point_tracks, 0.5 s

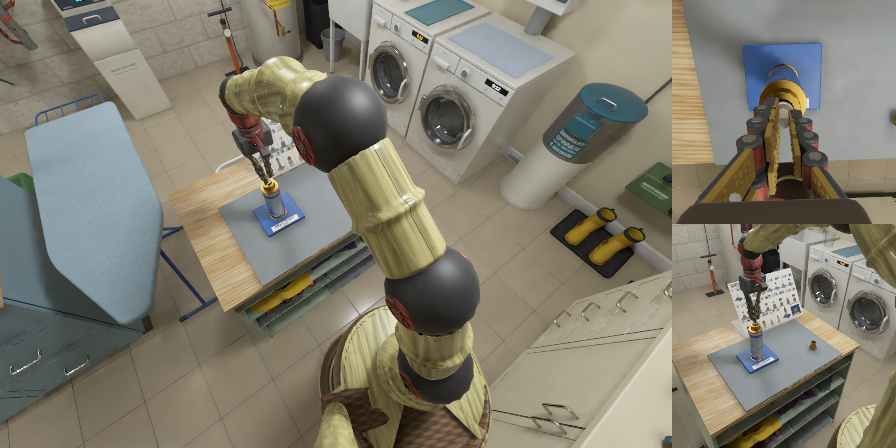R -223 -159 860, -1 48 87, 82 -50 28, 9. Camera 1732, 0 -49 -87
0: (255.1, 145.0, 0.755)
1: (260.5, 174.9, 0.856)
2: (268.5, 170.9, 0.864)

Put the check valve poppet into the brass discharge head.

0: (256.8, 150.1, 0.772)
1: (263.0, 178.2, 0.874)
2: (268.6, 175.5, 0.880)
